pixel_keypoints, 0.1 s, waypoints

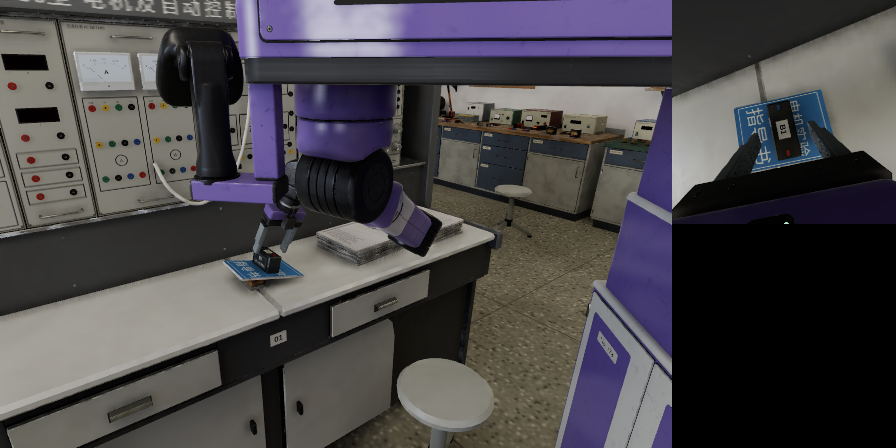R -193 70 1216, -38 80 45, 78 2 63, 80. Camera 582, 0 -94 -35

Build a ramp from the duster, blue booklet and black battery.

R451466477421517474454518480
